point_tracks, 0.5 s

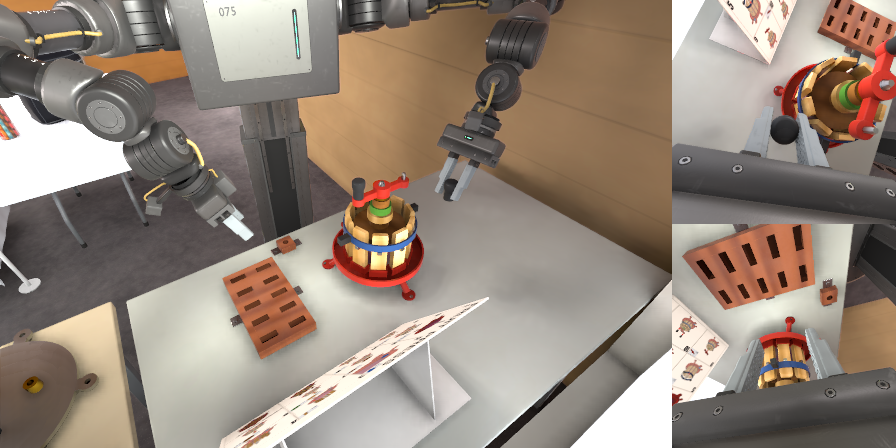R -187 1 688, 39 54 74, -49 -56 67, 50. L 228 -67 710, -36 89 29, -68 -46 57, 26. Base. Camera 669, -3 -76 -65
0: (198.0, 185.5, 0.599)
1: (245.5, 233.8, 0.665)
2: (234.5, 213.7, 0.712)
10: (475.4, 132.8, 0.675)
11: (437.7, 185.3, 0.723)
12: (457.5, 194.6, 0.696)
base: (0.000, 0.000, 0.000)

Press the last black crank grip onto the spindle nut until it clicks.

0: (197.9, 185.6, 0.599)
1: (245.3, 233.9, 0.665)
2: (234.4, 213.8, 0.712)
10: (438.2, 107.4, 0.680)
11: (400.9, 156.3, 0.744)
12: (404.8, 161.0, 0.729)
